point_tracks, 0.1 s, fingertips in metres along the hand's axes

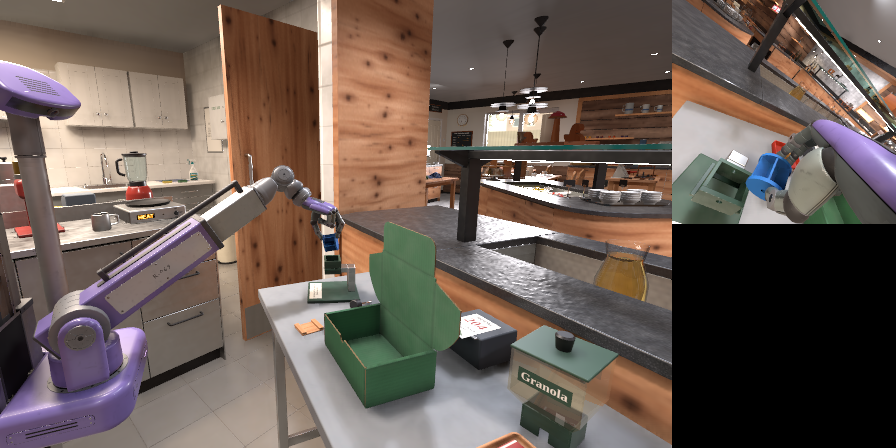R -18 34 1090, 19 96 19, 98 -16 -15, 35, tips 15 19 122, 24 69 123, 6 69 123, -8 28 65, -17 31 57. Base. Camera 482, -1 -98 -21
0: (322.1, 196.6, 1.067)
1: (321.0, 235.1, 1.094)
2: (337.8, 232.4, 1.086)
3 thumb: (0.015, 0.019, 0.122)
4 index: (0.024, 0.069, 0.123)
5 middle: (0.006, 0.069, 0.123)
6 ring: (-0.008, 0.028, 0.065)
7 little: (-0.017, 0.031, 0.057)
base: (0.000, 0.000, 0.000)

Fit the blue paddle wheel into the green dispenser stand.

0: (321.0, 198.1, 1.096)
1: (323.2, 235.1, 1.122)
2: (335.1, 232.5, 1.121)
3 thumb: (0.017, 0.043, 0.115)
4 index: (0.022, 0.057, 0.120)
5 middle: (0.005, 0.057, 0.119)
6 ring: (-0.008, 0.028, 0.063)
